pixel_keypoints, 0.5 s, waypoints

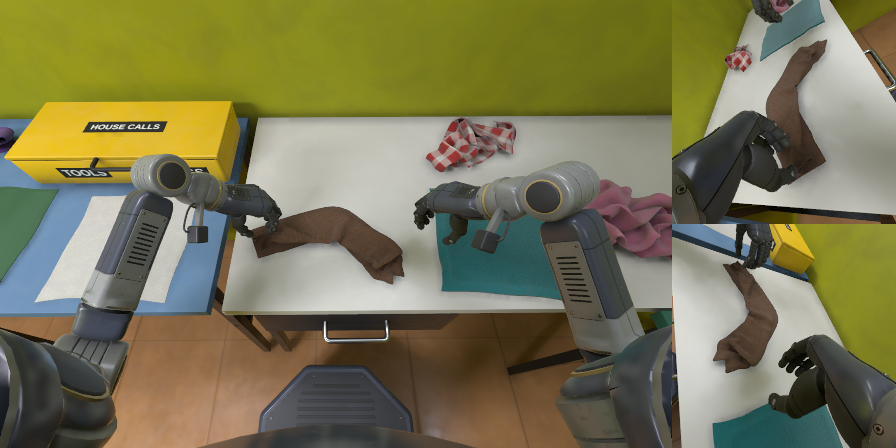R 195 13 601, 2 55 84, -71 -58 40, 40, tips 15 19 125, 21 75 125, 4 74 125, -13 75 122, -28 77 109. L -167 13 669, -3 53 85, -93 29 -22, 28, tips 15 -25 124, 21 -68 125, 4 -68 125, -12 -69 122, -28 -71 109. Base. Head 0 58. Camera 1404, 0 -53 -85

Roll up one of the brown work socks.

R628456490619526494594499493t500500500i500500500m500501500r500500500l500500500 L413459504414512504433505501t500500500i500500500m500500500r500500500l500500500 B500500500 E500500
